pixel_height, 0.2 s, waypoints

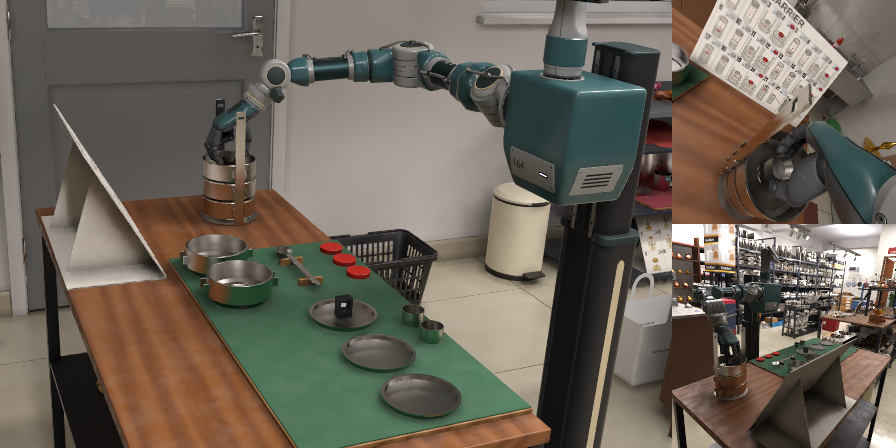R -215 593 2031, -1 100 0, -96 -1 -29, 35, tips 15 22 124, 24 71 125, 6 73 125, -10 42 56, -22 42 51. Base. Camera 737, 2 34 94, 100 -5 0

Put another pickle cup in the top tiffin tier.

R229158144500500500485t501516497i499492499m500491498r500500500l501499501 B500500500
